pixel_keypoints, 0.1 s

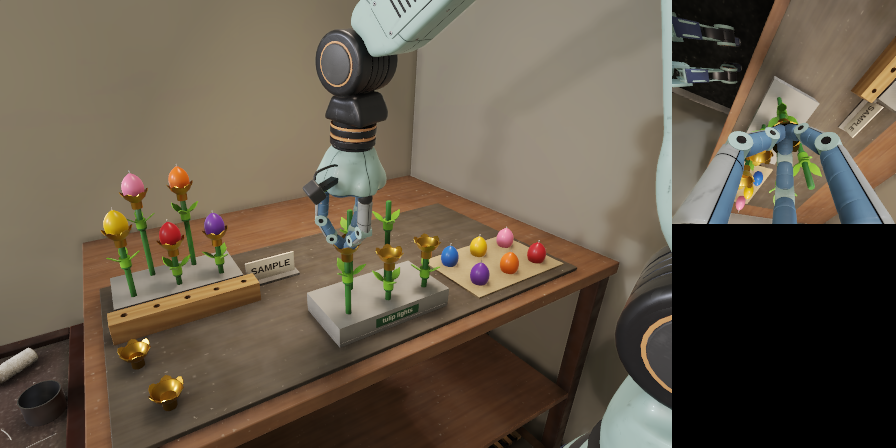R 17 27 621, -3 87 49, -48 -44 76, 0, tips 0 -5 146, 5 4 146, -5 4 146. Base. Camera 452, -2 -91 -41

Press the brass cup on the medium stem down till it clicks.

R513415504516536498506523506t500512493i484490489m517489489
